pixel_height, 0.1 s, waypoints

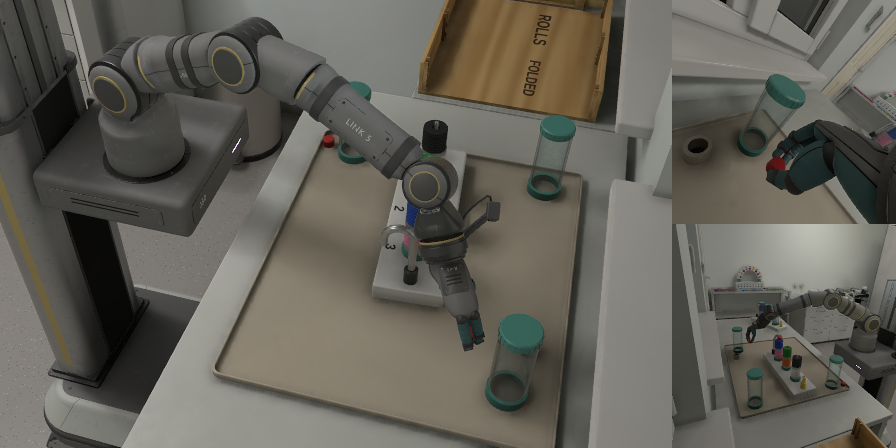R 182 888 693, 21 98 2, 7 0 -100, 14, tips 13 26 104, 21 52 105, 6 53 105. Base. Camera 969, 0 70 71, 100 0 0

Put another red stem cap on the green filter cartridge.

R458248149500500500486t502520493i498491497m499490496 B500500500
